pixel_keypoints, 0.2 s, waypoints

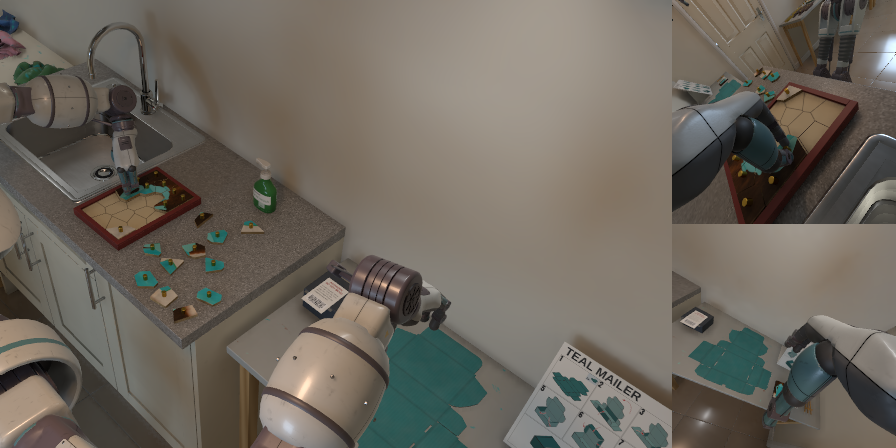R 117 198 1196, -10 74 66, 71 -41 57, 119, tips 21 -14 152, 30 130 154, 6 130 155. L -619 -111 2026, -10 75 65, -42 -63 66, 0, tips 22 -43 153, 25 -71 155, 9 -54 86. Base. Camera 2286, 10 -74 -66

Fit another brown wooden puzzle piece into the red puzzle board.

R577598500t500500500i500500500m500500500 L288394500t501495499i501505499m500500501 B500500500
